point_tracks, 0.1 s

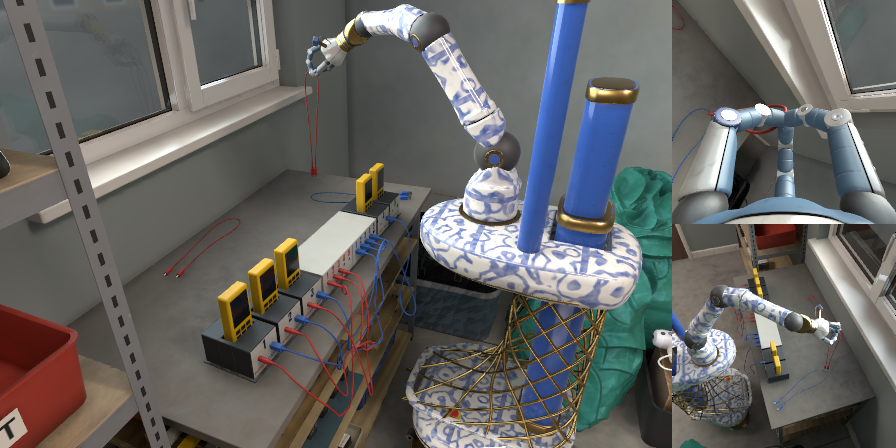R -85 -512 1570, -71 36 61, 12 -78 61, 0, tips 0 -6 134, 4 3 134, -6 6 133. Base. Camera 1501, -4 -88 -47
0: (335.2, 48.6, 1.497)
1: (309.2, 71.3, 1.563)
2: (310.2, 67.8, 1.576)
3: (0.000, -0.006, 0.134)
4: (0.004, 0.003, 0.134)
5: (-0.006, 0.006, 0.133)
base: (0.000, 0.000, 0.000)

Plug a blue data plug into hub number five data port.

0: (335.2, 48.5, 1.497)
1: (309.2, 71.3, 1.563)
2: (310.2, 67.8, 1.576)
3: (0.000, 0.005, 0.125)
4: (-0.009, -0.005, 0.122)
5: (0.006, -0.004, 0.122)
